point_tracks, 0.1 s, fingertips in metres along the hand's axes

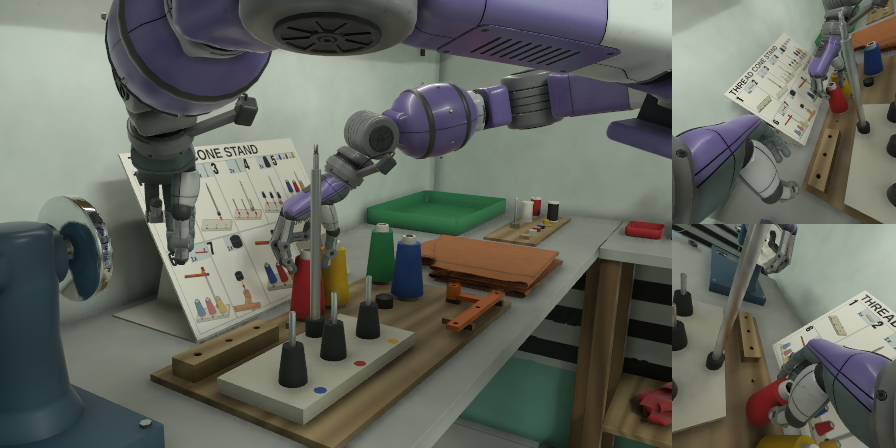R -44 60 943, -1 98 22, -97 5 -26, 38, tips 15 19 125, 24 72 126, 6 72 126, -10 40 66. L -180 26 706, -1 98 21, 26 21 -94, 35, tips 15 -22 124, 24 -72 125, 6 -72 125, -10 -40 66. Base. Camera 360, 1 -98 -21
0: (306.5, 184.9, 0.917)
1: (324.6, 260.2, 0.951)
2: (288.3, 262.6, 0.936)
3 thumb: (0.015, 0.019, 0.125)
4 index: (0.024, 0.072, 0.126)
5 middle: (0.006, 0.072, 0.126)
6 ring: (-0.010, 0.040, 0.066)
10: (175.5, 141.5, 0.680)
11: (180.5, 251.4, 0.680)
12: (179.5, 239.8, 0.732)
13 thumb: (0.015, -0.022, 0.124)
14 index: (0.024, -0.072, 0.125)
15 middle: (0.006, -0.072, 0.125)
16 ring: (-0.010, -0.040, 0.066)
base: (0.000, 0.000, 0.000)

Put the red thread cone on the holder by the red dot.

0: (306.5, 185.1, 0.917)
1: (319.4, 260.7, 0.949)
2: (293.6, 262.4, 0.938)
3 thumb: (0.015, 0.027, 0.124)
4 index: (0.024, 0.068, 0.125)
5 middle: (0.006, 0.071, 0.125)
6 ring: (-0.010, 0.040, 0.063)
10: (175.4, 141.7, 0.680)
11: (180.5, 251.6, 0.680)
12: (179.4, 240.0, 0.732)
16 ring: (-0.010, -0.040, 0.067)
